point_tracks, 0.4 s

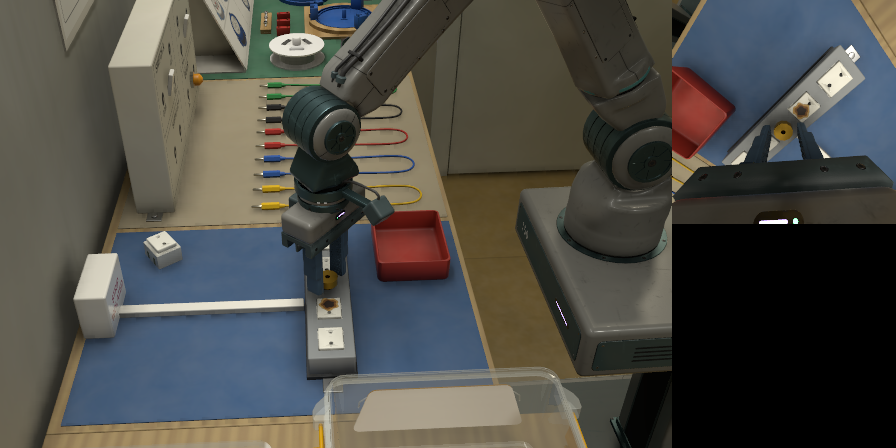R -12 66 1023, 2 80 60, -61 49 -63, 37. Base. Camera 718, -1 -80 -60
0: (323.1, 197.9, 0.951)
1: (339.1, 262.3, 1.041)
2: (312.0, 285.4, 1.005)
base: (0.000, 0.000, 0.000)

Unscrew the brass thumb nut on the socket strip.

0: (323.9, 198.3, 0.950)
1: (348.2, 272.8, 1.023)
2: (304.4, 274.7, 1.022)
